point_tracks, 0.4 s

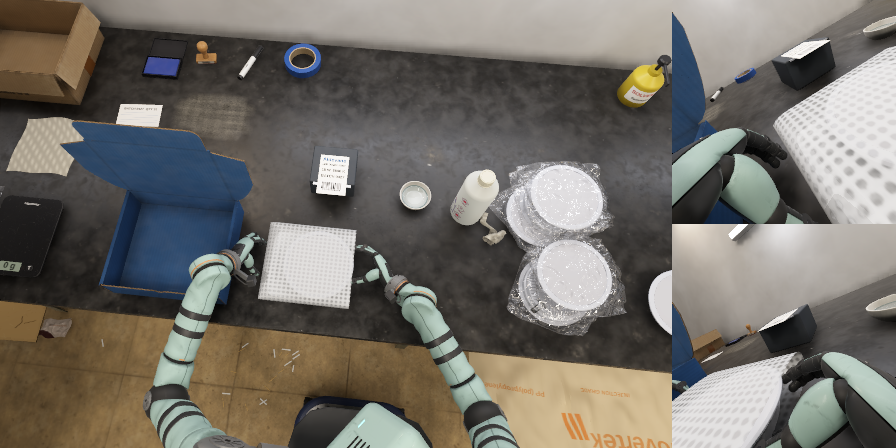R 40 105 1207, -94 2 34, 11 -92 37, 71, tips 13 -2 104, 18 81 105, 3 81 105. L -199 87 1217, 31 38 87, -11 93 -36, 70, tips 13 2 105, 18 -81 105, 4 -80 105. Base. Camera 1185, 0 -37 -93
0: (396.6, 264.1, 1.167)
1: (348.8, 281.0, 1.191)
2: (352.2, 247.3, 1.224)
3: (0.013, -0.002, 0.104)
4: (0.018, 0.081, 0.105)
5: (0.003, 0.081, 0.105)
10: (234.9, 240.5, 1.112)
11: (255.0, 273.3, 1.200)
12: (261.0, 240.1, 1.233)
13: (0.013, 0.002, 0.105)
14: (0.018, -0.081, 0.105)
15: (0.004, -0.080, 0.105)
base: (0.000, 0.000, 0.000)

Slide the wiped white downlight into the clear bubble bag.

0: (383.7, 262.9, 1.169)
1: (336.1, 279.6, 1.192)
2: (339.8, 246.2, 1.226)
3: (0.012, -0.001, 0.104)
4: (0.018, 0.080, 0.105)
5: (0.003, 0.080, 0.105)
10: (235.0, 240.6, 1.112)
11: (255.0, 273.3, 1.200)
12: (261.0, 240.2, 1.233)
15: (0.004, -0.081, 0.105)
